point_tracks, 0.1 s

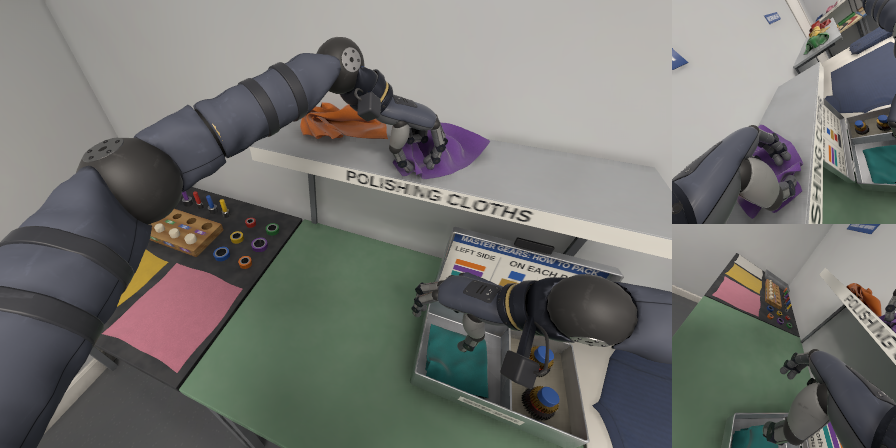R 179 173 499, -6 68 73, -67 -56 48, 70, tips 15 4 124, 24 89 125, 7 89 125, -10 41 66, -21 39 59. L 151 -111 545, 22 69 69, -97 25 6, 22, tips 16 -32 122, 23 -69 124, 6 -69 123, -10 -41 62, -21 -40 56. Head 0 43. Camera 720, 0 -73 -68
0: (467.4, 287.8, 0.412)
1: (463.7, 345.0, 0.478)
2: (418.7, 306.2, 0.521)
3: (0.015, 0.004, 0.124)
4: (0.024, 0.089, 0.125)
5: (0.007, 0.089, 0.125)
6: (-0.010, 0.041, 0.066)
7: (-0.021, 0.039, 0.059)
10: (413.8, 99.9, 0.463)
11: (404.9, 166.2, 0.547)
12: (427.3, 160.2, 0.544)
13: (0.016, -0.032, 0.122)
14: (0.023, -0.069, 0.124)
15: (0.006, -0.069, 0.123)
16: (-0.010, -0.041, 0.062)
17: (-0.021, -0.040, 0.056)
head: (0.000, 0.750)

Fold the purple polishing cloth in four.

0: (467.6, 288.2, 0.411)
1: (463.8, 345.3, 0.477)
2: (418.8, 306.5, 0.520)
10: (417.9, 99.7, 0.464)
11: (396.4, 168.2, 0.547)
12: (436.1, 159.4, 0.545)
13: (0.015, -0.012, 0.125)
14: (0.024, -0.082, 0.125)
15: (0.007, -0.082, 0.126)
16: (-0.010, -0.041, 0.066)
17: (-0.021, -0.039, 0.059)
